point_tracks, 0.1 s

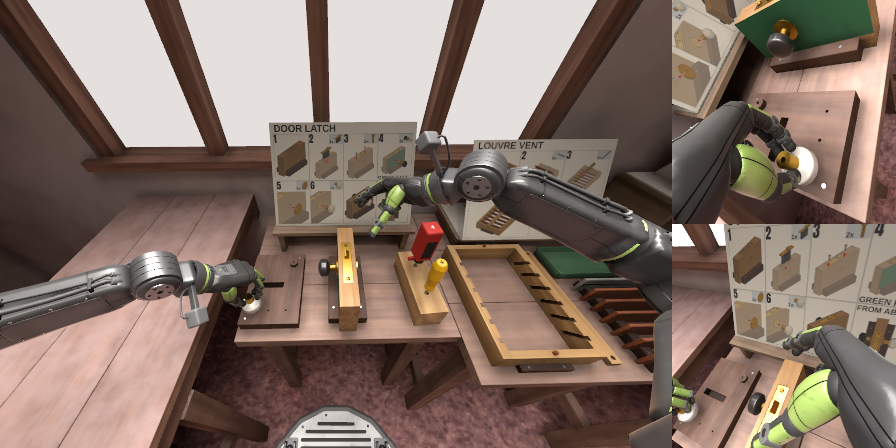R 68 -20 495, -69 64 35, -14 -59 80, 96, tips 15 -13 123, 24 106 124, 6 106 125, -10 40 66, -21 39 60. L -217 183 557, -1 72 70, -72 48 -50, 20, tips 15 -30 125, 24 -63 125, 6 -65 125, -10 -40 66, -21 -39 60. Base. Head 0 43. Camera 593, 0 -72 -69
0: (409.0, 175.2, 0.454)
1: (372.8, 230.0, 0.449)
2: (359.5, 200.6, 0.542)
3: (0.015, -0.013, 0.123)
4: (0.024, 0.106, 0.124)
5: (0.006, 0.106, 0.125)
6: (-0.010, 0.040, 0.066)
7: (-0.021, 0.039, 0.060)
10: (232.8, 269.1, 0.473)
11: (240.5, 302.0, 0.547)
12: (255.0, 291.7, 0.567)
13: (0.015, -0.030, 0.125)
14: (0.024, -0.063, 0.125)
15: (0.006, -0.065, 0.125)
16: (-0.010, -0.040, 0.066)
17: (-0.021, -0.039, 0.060)
base: (0.000, 0.000, 0.000)
head: (0.001, 0.759)

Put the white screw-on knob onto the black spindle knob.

10: (232.8, 269.0, 0.473)
11: (241.7, 301.0, 0.549)
12: (253.8, 292.5, 0.565)
13: (0.015, -0.032, 0.125)
14: (0.024, -0.058, 0.125)
15: (0.006, -0.061, 0.125)
